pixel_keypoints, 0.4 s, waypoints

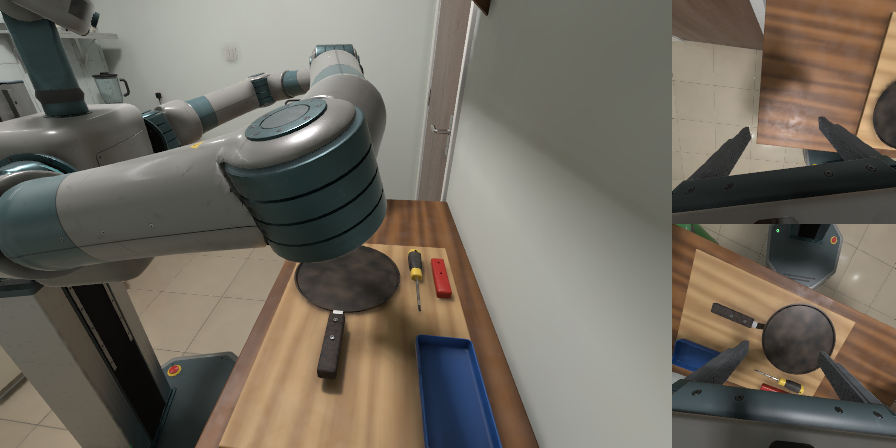R 3 -21 626, 2 87 49, -12 -48 87, 128. L 44 -220 1055, 2 87 49, 12 48 -87, 126. Base. Camera 505, -2 -87 -49

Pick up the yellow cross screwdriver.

R515403521512501578518477468 L513334430514396433512395385 B500500500
